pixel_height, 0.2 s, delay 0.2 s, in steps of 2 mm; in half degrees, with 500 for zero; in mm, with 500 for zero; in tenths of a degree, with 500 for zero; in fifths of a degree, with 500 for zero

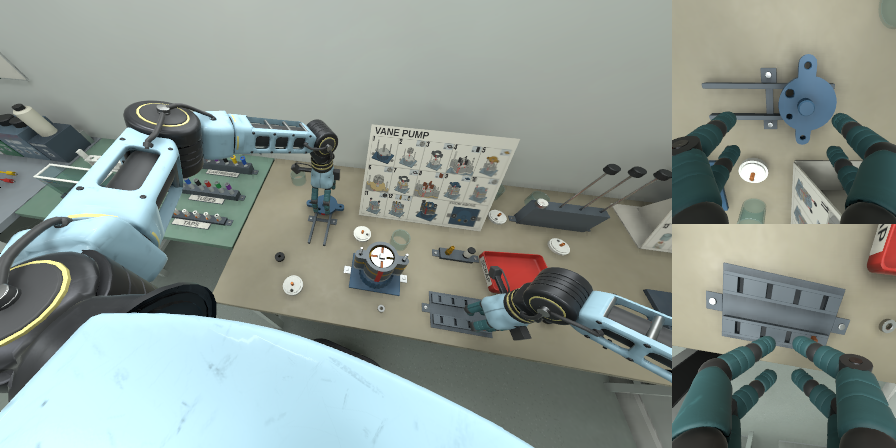R 351 583 102, 0 100 0, 100 0 4, 15, tips 19 -15 131, 19 16 131, -19 15 131, -19 -15 131. L -37 562 470, 0 100 0, 17 0 99, 88, tips 18 52 131, 19 -52 131, -19 -53 131, -19 52 131. Base. Head 21 57. Camera 1445, 0 84 55, 100 0 0

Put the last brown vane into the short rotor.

R487333404500522500501i500500500m500499499r500500500 L324196442500500500499i500500500m500500500r500500500 B500500500
